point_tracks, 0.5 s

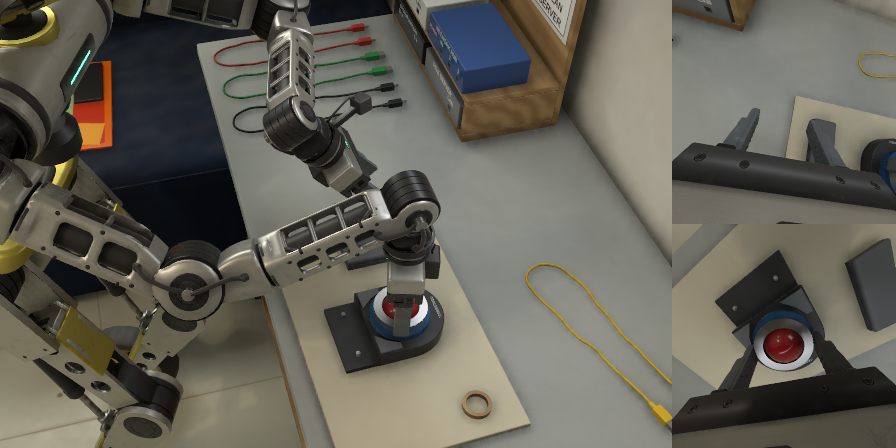R 92 113 1246, 0 68 74, 5 -74 67, 75. L 63 -62 1384, 61 37 70, 30 71 -64, 66. Base. Camera 1055, 1 -68 -74
0: (405.5, 247.5, 1.157)
1: (400.5, 331.1, 1.214)
2: (400.5, 277.4, 1.278)
10: (327.9, 149.8, 1.300)
11: (384.4, 202.1, 1.356)
12: (366.2, 164.8, 1.411)
base: (0.000, 0.000, 0.000)

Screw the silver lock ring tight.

0: (405.6, 248.6, 1.160)
1: (373.4, 316.7, 1.234)
2: (426.5, 292.6, 1.263)
10: (328.0, 149.7, 1.300)
11: (384.5, 202.0, 1.356)
12: (366.2, 164.7, 1.411)
